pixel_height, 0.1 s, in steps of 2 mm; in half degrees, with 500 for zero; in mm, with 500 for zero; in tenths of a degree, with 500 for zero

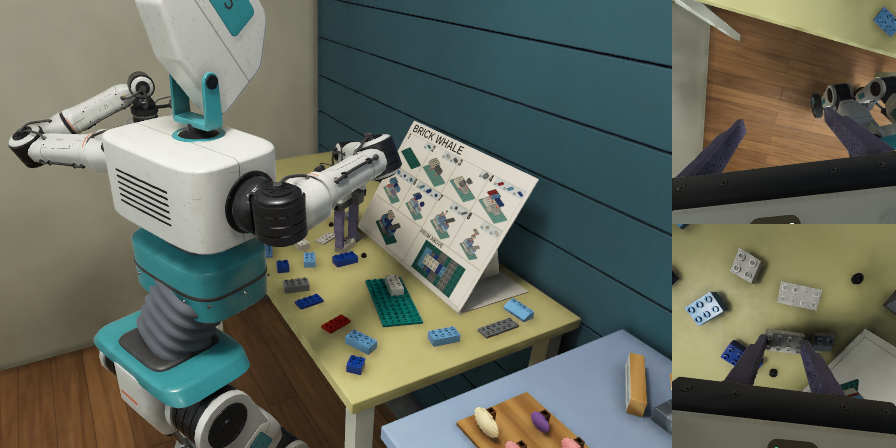R 39 757 1396, 0 100 0, 55 0 83, 56. L -496 596 1437, 0 100 0, 76 0 -65, 128. Base. Camera 1569, 1 45 89, 100 -1 0

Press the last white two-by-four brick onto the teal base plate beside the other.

R346232418500492500490 L153177486 B500500500
